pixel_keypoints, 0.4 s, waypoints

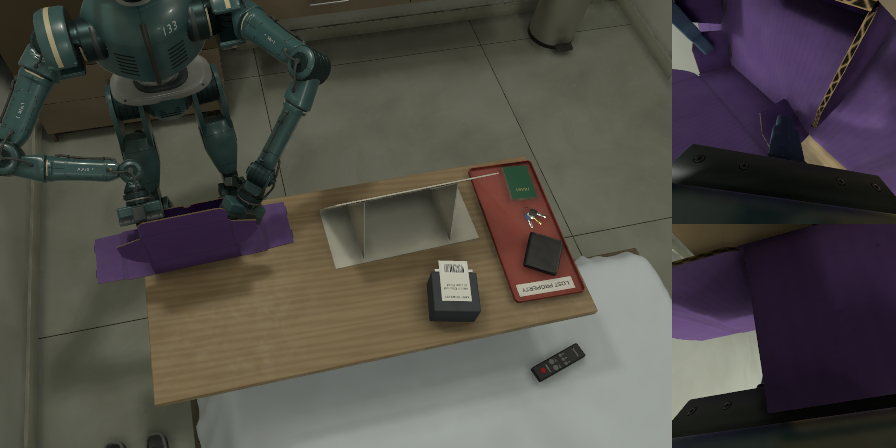R -495 66 1597, 21 98 5, 96 -22 17, 2. L -292 42 1625, -47 82 33, 73 15 67, 0. Base. Camera 2283, 4 -50 -86

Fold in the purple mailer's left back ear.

R305472504312538503317536502 L407476495392531494385531494 B500500500
